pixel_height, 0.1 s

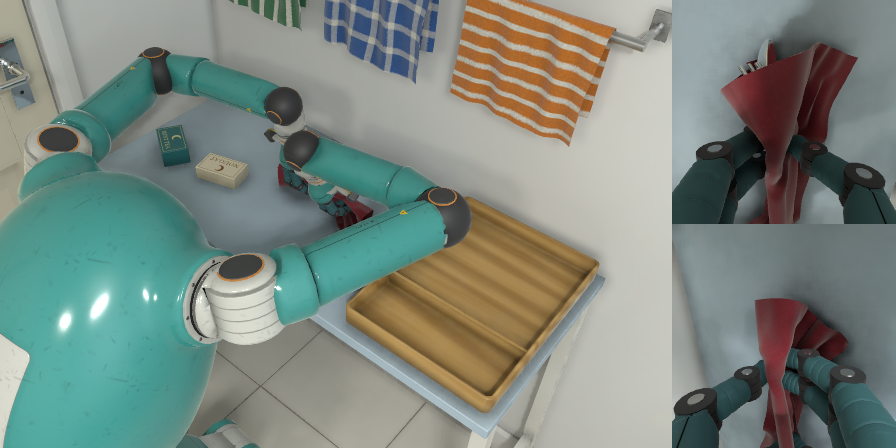R 26 932 1068, 34 86 38, -57 51 -65, 1, tips 0 -16 145, 12 2 146, -12 2 146. L -53 941 1143, 17 97 19, 63 -26 73, 0, tips 0 11 145, 12 -6 147, -12 -4 147. Base. Camera 966, 1 68 73, 100 -1 0

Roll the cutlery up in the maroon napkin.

R343201040497500502499t500510496i500492496m500493497 L306180033500500500500t500489495i500509496m500509496 B500500500
